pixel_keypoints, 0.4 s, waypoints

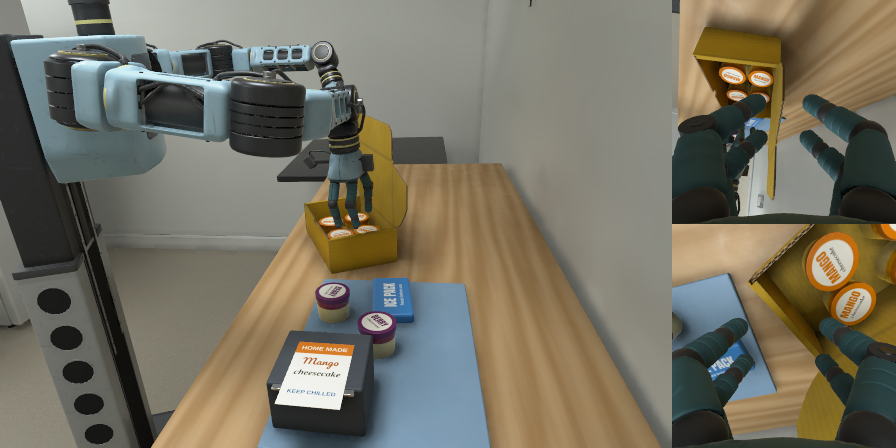R 36 -22 942, 14 91 40, 37 -42 83, 59, tips 19 -38 131, 19 38 131, -19 38 131, -19 -38 131. L 30 -242 1214, 27 95 -16, 91 -21 35, 30, tips 19 23 131, 19 -23 132, -19 -23 131, -19 23 131. Base. Camera 474, -6 -92 -38

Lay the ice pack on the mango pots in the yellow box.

R528410426518509444548493413t500500500i500501500m500500500r500500500 L498301500519360500502364500t500500500i500499500m500500500r500500500 B500500500
